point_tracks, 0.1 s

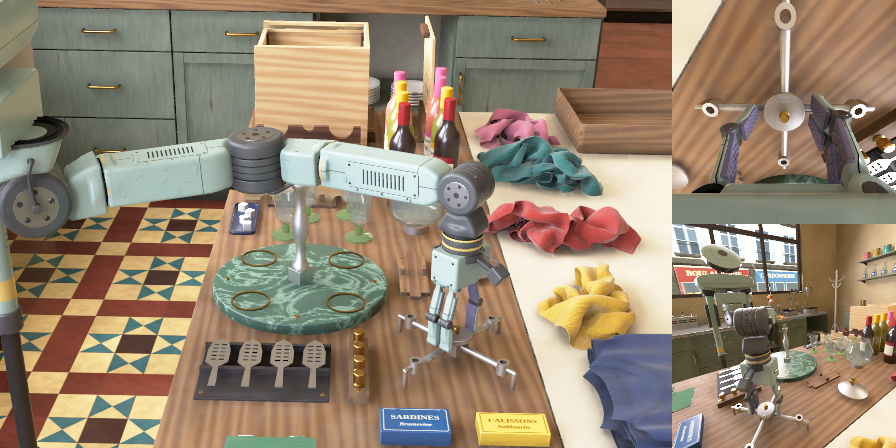R 193 169 1564, -1 91 42, -72 28 -64, 66. Base. Camera 858, 2 -91 -42
0: (459.9, 261.7, 1.514)
1: (471.9, 319.2, 1.591)
2: (437.9, 338.0, 1.536)
base: (0.000, 0.000, 0.000)

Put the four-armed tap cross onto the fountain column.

0: (459.9, 261.6, 1.514)
1: (466.7, 322.1, 1.582)
2: (443.4, 334.9, 1.545)
